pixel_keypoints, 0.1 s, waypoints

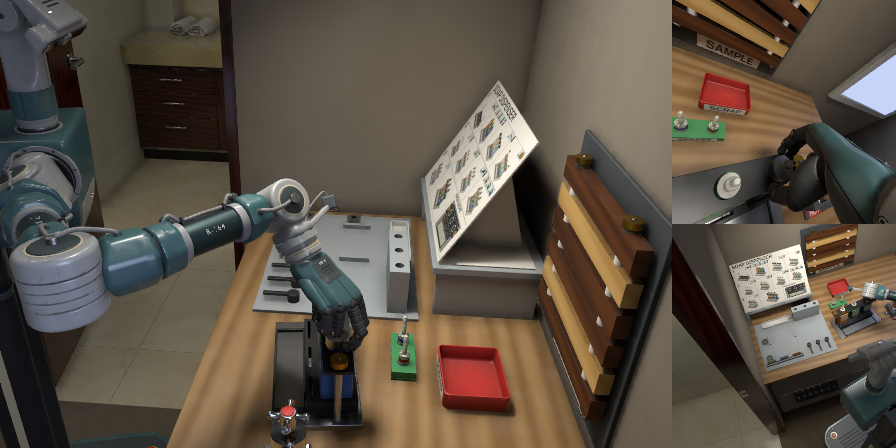R 1 172 956, -3 88 48, 78 31 -54, 41, tips 15 18 124, 24 74 125, 6 75 125, -10 39 64, -21 39 58. Base. Camera 750, 2 -88 -47

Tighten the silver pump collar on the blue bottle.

R502566500483655492516669508t500500500i500500500m500500500r500500501l500500501 B500500500
